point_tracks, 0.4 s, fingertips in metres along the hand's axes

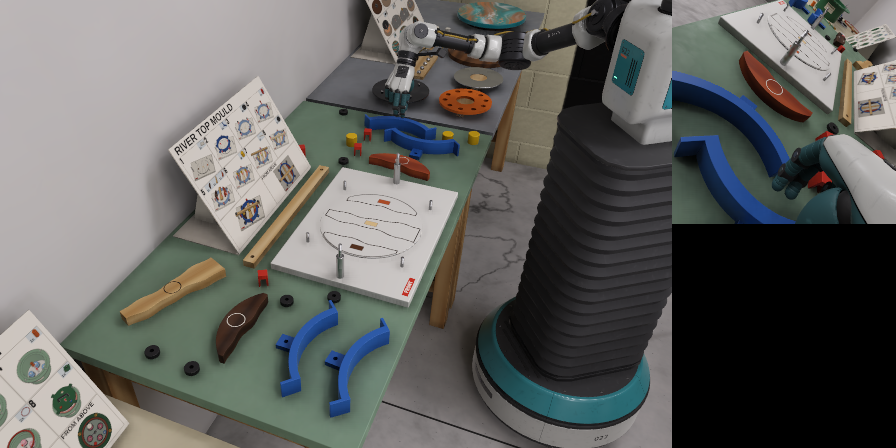R 210 -359 1920, 0 79 61, -38 57 -73, 33, tips 15 22 124, 23 70 125, 6 71 125, -10 40 66, -22 39 59. Base. Camera 970, -1 -79 -61
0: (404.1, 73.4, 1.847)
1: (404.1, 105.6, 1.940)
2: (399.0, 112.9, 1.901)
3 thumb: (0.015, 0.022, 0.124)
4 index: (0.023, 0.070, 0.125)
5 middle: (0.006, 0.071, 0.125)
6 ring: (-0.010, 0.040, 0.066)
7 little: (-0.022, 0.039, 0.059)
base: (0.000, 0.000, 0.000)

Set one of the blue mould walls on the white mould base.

0: (403.8, 74.1, 1.849)
1: (403.8, 106.3, 1.942)
2: (398.7, 113.6, 1.903)
3 thumb: (0.015, 0.023, 0.124)
4 index: (0.023, 0.070, 0.126)
6 ring: (-0.010, 0.040, 0.065)
7 little: (-0.021, 0.039, 0.060)
base: (0.000, 0.000, 0.001)
